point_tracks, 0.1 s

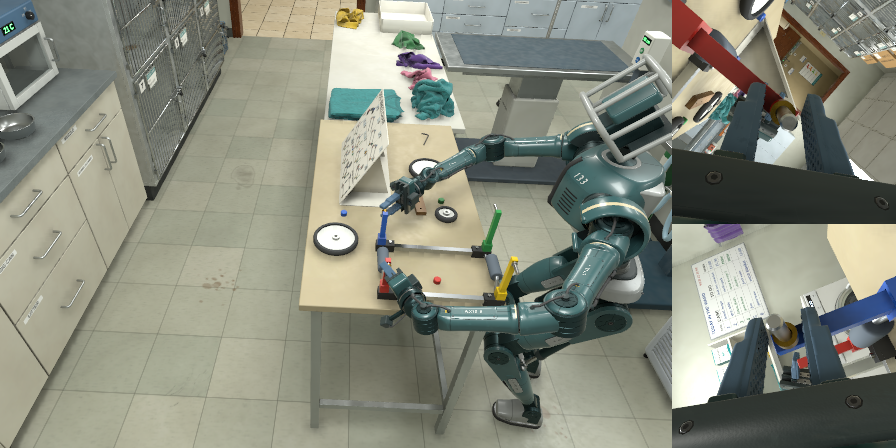R 152 -43 1459, -73 52 -44, 14 75 64, 27. L 140 127 1267, -34 -46 82, -45 -69 -57, 29. Base. Camera 1882, 4 -75 -66
0: (408.9, 190.6, 1.512)
1: (383.1, 203.6, 1.444)
2: (384.3, 215.1, 1.474)
10: (407.0, 295.4, 1.169)
11: (382.8, 263.8, 1.254)
12: (389.7, 275.1, 1.281)
base: (0.000, 0.000, 0.000)

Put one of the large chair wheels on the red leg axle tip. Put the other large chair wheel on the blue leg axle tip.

0: (408.6, 190.5, 1.513)
1: (382.8, 202.9, 1.443)
2: (384.0, 215.6, 1.476)
10: (407.0, 295.4, 1.168)
11: (382.7, 263.9, 1.253)
12: (389.7, 275.1, 1.281)
